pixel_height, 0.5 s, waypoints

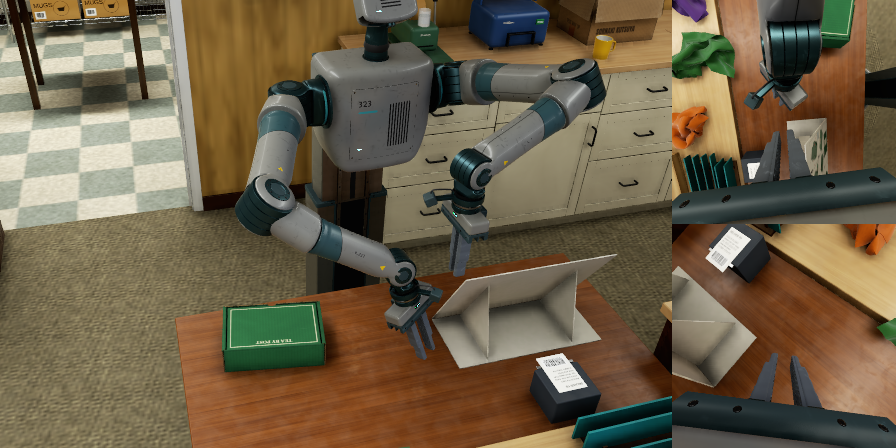R 242 1218 1210, 33 94 -4, -65 19 -74, 24. L 295 987 1238, 0 100 0, -32 0 95, 12. Base. Camera 1339, 1 58 82, 100 -2 0

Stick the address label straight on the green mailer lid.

R450353110462429463500 L456267352 B500500500
